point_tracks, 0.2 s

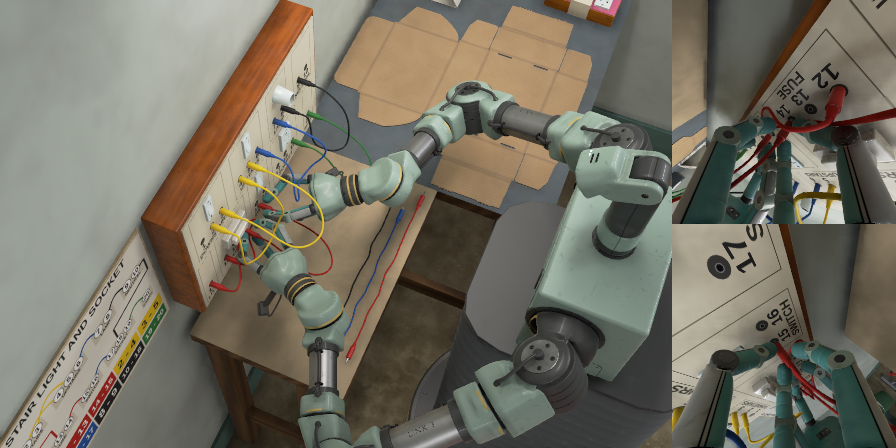R -125 -31 1694, -95 20 23, 21 98 0, 21, tips 0 -18 147, 16 10 146, -16 9 146. L -157 21 1665, -57 -61 55, -81 31 -50, 23, tips 0 20 146, 17 -10 147, -17 -10 148. Base. Camera 1660, 0 -49 -87
0: (329.2, 194.2, 1.666)
1: (268.8, 196.9, 1.694)
2: (273.0, 217.2, 1.694)
3: (0.000, -0.018, 0.147)
4: (0.016, 0.010, 0.146)
5: (-0.016, 0.009, 0.146)
10: (287.2, 273.7, 1.599)
11: (243.8, 237.2, 1.654)
12: (262.9, 230.2, 1.676)
13: (0.000, 0.020, 0.146)
14: (0.017, -0.010, 0.147)
15: (-0.017, -0.010, 0.148)
base: (0.000, 0.000, 0.000)

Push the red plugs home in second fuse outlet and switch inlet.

0: (329.2, 194.3, 1.666)
1: (268.8, 196.9, 1.694)
2: (273.1, 217.2, 1.694)
3: (0.000, -0.018, 0.146)
4: (0.016, 0.009, 0.146)
5: (-0.015, 0.009, 0.146)
10: (288.7, 274.3, 1.598)
11: (249.6, 236.2, 1.658)
12: (260.0, 232.4, 1.670)
13: (0.000, 0.012, 0.143)
14: (0.006, -0.003, 0.141)
15: (-0.005, -0.003, 0.141)
